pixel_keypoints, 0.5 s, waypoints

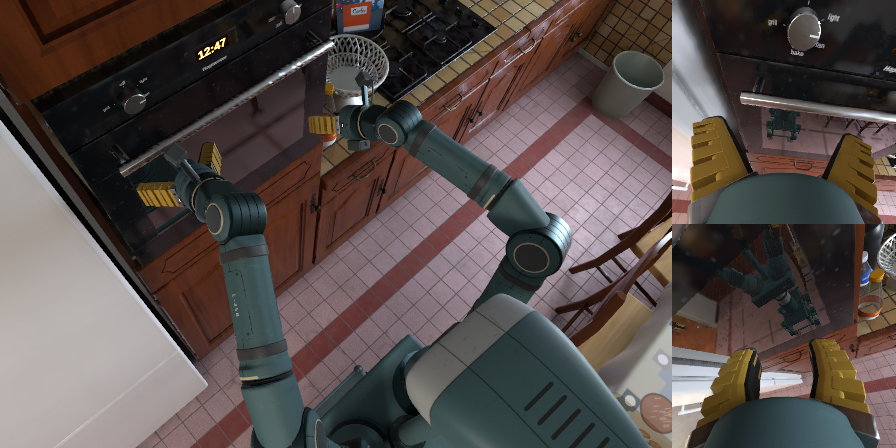R -19 -221 1101, -70 -16 69, 70 -28 65, 51. L -268 -91 858, -65 -41 64, 73 -57 37, 87. Camera 2302, 8 -46 -89

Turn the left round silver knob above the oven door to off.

R543324482484304454502301460 L358404527345316487287366484
